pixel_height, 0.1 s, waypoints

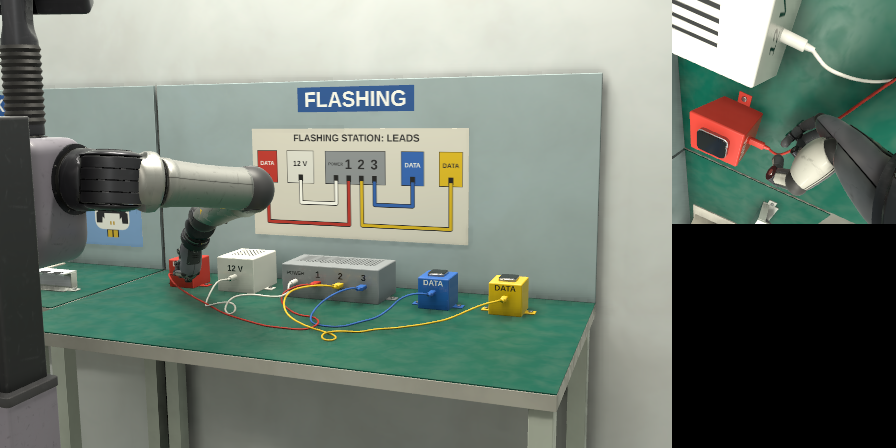R -381 382 1894, -60 22 77, 11 98 -19, 6, tips 14 26 90, 15 53 92, 5 36 61, -8 33 54. Base. Camera 452, 0 15 99, 100 2 0

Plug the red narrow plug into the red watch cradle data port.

R173247117491496473501t500500500i500500500m500501501r500501501 B500501500
